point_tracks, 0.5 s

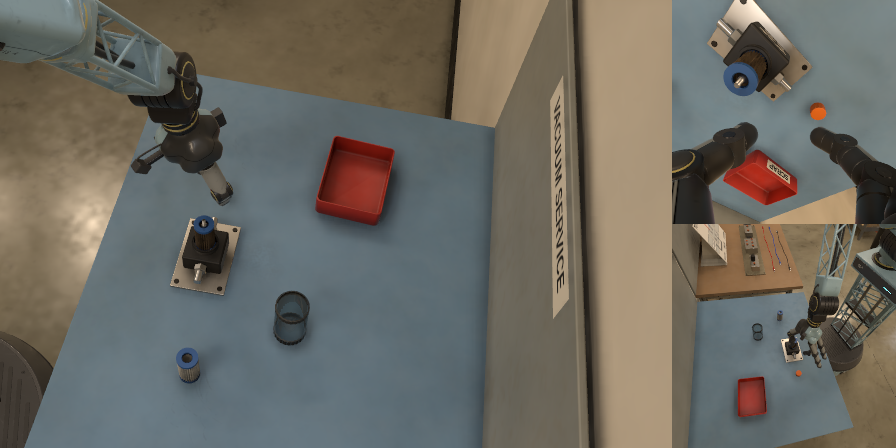R -222 -77 1338, 11 47 87, -56 -70 45, 54, tips 0 -39 176, 30 124 157, 0 38 178, -30 125 157. Camera 2078, 10 -54 -84
0: (190.4, 140.4, 1.233)
1: (219.3, 193.4, 1.322)
2: (199.1, 165.2, 1.355)
3: (0.000, -0.039, 0.176)
4: (0.030, 0.124, 0.157)
5: (0.000, 0.038, 0.178)
6: (-0.030, 0.125, 0.157)

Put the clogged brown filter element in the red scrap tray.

0: (169.4, 157.0, 1.169)
1: (206.2, 210.3, 1.256)
2: (193.1, 176.4, 1.292)
3: (0.000, -0.040, 0.176)
4: (0.030, 0.125, 0.157)
6: (-0.030, 0.126, 0.157)
